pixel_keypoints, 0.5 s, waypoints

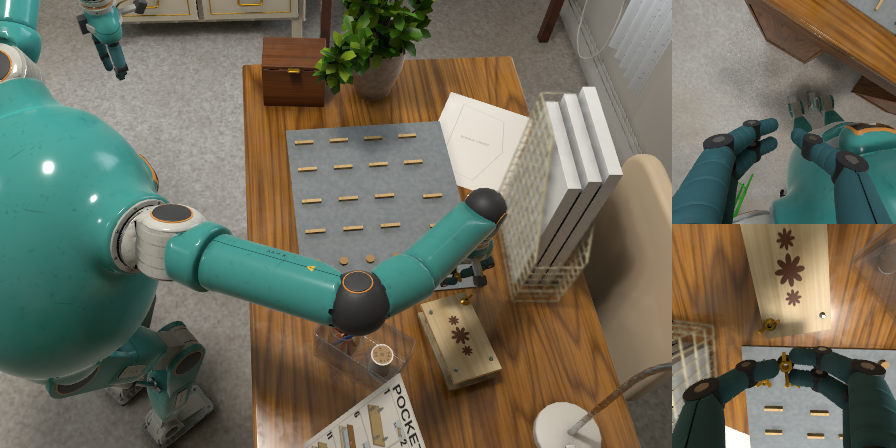R 236 103 1332, -4 54 84, -98 15 -15, 8, tips 0 -13 129, 12 13 131, -12 11 130. L -418 -299 1304, -6 54 84, 51 74 -44, 14, tips 0 16 146, 12 -14 147, -12 -14 147. Base. Camera 1271, 5 -54 -84

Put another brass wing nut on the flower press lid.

R615554486606595489601606485t500503498i500497498m500498499 L267190500286274499278256501t500501500i500499500m500499500 B500500500
